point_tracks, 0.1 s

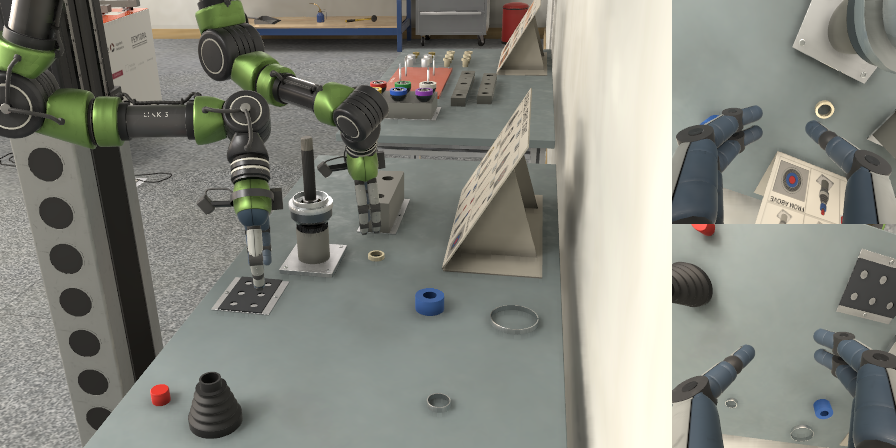R -122 70 1195, 5 91 41, -8 -41 91, 61, tips 0 -39 146, 12 38 146, -12 39 146. L 61 -7 1438, 10 93 34, -7 -34 94, 44, tips 0 31 145, 12 -30 146, -12 -30 147. Base. Camera 706, -5 -91 -41
0: (251.4, 197.7, 1.145)
1: (257.9, 279.2, 1.158)
2: (258.7, 255.8, 1.232)
3: (0.000, -0.039, 0.146)
4: (0.012, 0.038, 0.146)
5: (-0.012, 0.039, 0.146)
10: (361.1, 159.3, 1.397)
11: (365.0, 214.1, 1.468)
12: (368.8, 225.1, 1.408)
13: (0.000, 0.031, 0.145)
14: (0.012, -0.030, 0.146)
15: (-0.012, -0.030, 0.147)
base: (0.000, 0.000, 0.000)

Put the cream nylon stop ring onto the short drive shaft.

0: (251.2, 197.7, 1.145)
1: (257.8, 279.3, 1.158)
2: (258.6, 255.8, 1.232)
10: (365.9, 167.9, 1.429)
11: (365.1, 220.9, 1.501)
12: (376.5, 231.5, 1.444)
